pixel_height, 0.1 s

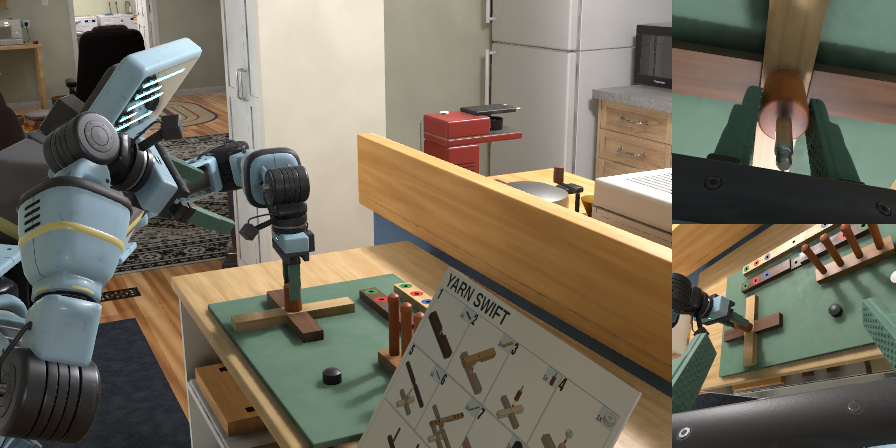R -188 316 1231, 64 50 59, 43 41 -80, 110. L -104 610 1653, 0 100 0, -28 0 96, 33. Base. Camera 682, -1 28 96, 100 3 0

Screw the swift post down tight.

R208198366 L291292066501517501494 B500500500
